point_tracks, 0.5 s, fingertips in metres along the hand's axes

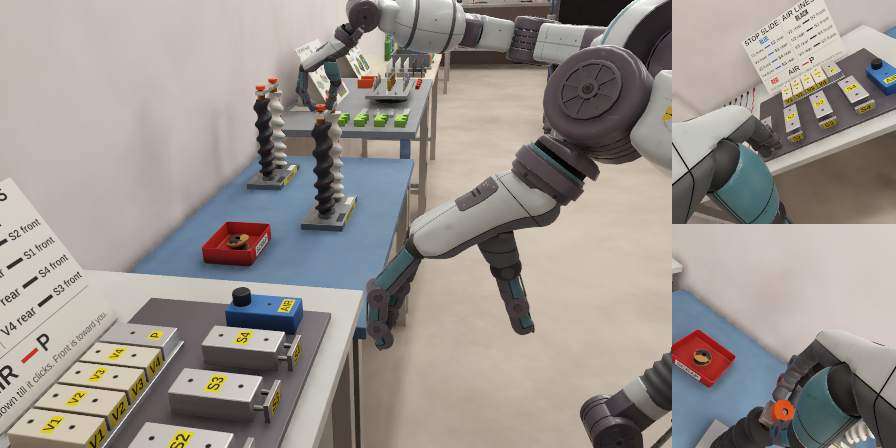R -42 -319 1524, 4 90 44, -99 -3 15, 22, tips 20 36 153, 33 77 154, 9 79 155. L 120 101 595, 4 92 40, 100 -3 -2, 119, tips 22 14 152, 30 -130 154, 6 -130 154. Base. Camera 664, -4 -92 -40
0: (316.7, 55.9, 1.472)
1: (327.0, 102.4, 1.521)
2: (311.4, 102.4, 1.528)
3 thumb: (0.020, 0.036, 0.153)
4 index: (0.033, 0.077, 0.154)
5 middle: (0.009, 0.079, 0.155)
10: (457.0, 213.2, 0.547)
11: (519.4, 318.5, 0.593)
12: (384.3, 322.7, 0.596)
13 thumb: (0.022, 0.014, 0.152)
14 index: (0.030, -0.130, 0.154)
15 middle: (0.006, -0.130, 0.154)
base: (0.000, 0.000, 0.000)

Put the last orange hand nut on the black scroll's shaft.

0: (316.3, 55.5, 1.471)
1: (326.8, 102.3, 1.518)
2: (311.0, 101.8, 1.530)
3 thumb: (0.020, 0.034, 0.153)
4 index: (0.033, 0.078, 0.154)
5 middle: (0.009, 0.080, 0.155)
10: (456.8, 213.2, 0.547)
11: (519.3, 318.6, 0.593)
12: (384.1, 322.7, 0.596)
